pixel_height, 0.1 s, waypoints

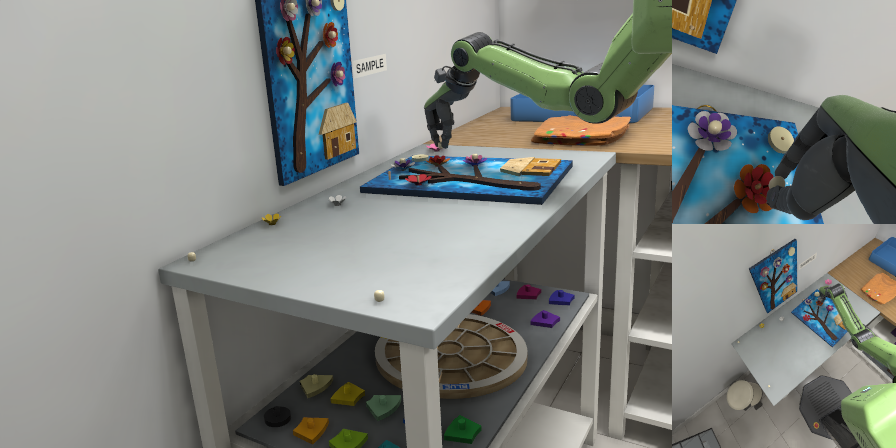R 207 308 1428, 0 100 -1, -45 1 89, 3, tips 15 33 124, 16 58 126, 6 44 71, -10 41 62. Base. Camera 379, -3 32 95, 100 10 0

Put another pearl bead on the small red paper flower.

R441140071500501500497t500504500i500497500m500500500r500500500
